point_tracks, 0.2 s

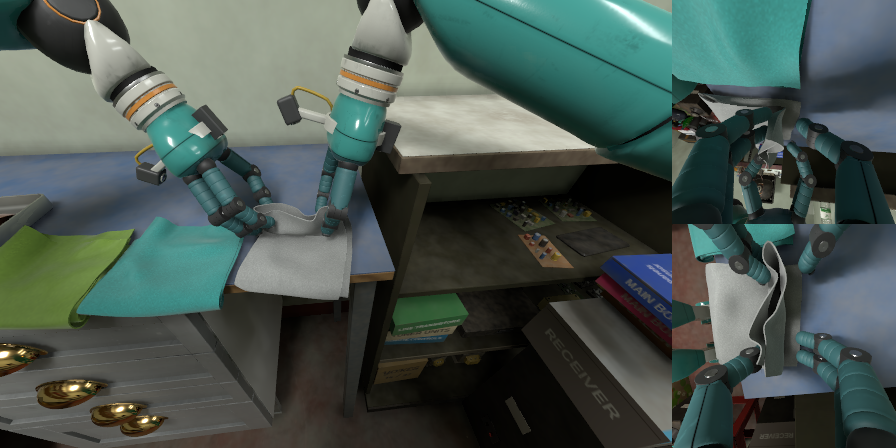R -9 -12 322, -26 78 57, 0 -59 81, 26, tips 0 -22 145, 12 21 146, -12 21 146. L -100 -15 326, 54 67 50, 0 -60 80, 27, tips 0 23 145, 12 -21 146, -12 -21 146. Base. Head -6 40. Camera 1054, 0 -77 -64
0: (355.1, 123.6, 0.254)
1: (327.6, 224.4, 0.303)
2: (328.3, 205.1, 0.341)
3: (0.000, -0.022, 0.145)
4: (0.012, 0.021, 0.146)
5: (-0.012, 0.021, 0.146)
10: (186.5, 136.8, 0.265)
11: (265.6, 203.0, 0.344)
12: (257.1, 222.3, 0.307)
13: (0.000, 0.023, 0.145)
14: (0.012, -0.021, 0.146)
15: (-0.012, -0.021, 0.146)
base: (0.000, 0.000, 0.000)
head: (-0.099, 0.698)

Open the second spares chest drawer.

0: (355.3, 114.8, 0.253)
1: (327.6, 217.6, 0.302)
2: (328.3, 198.8, 0.340)
5: (-0.012, 0.022, 0.146)
10: (185.7, 127.4, 0.264)
11: (265.4, 196.0, 0.343)
12: (256.8, 214.5, 0.306)
14: (0.012, -0.022, 0.146)
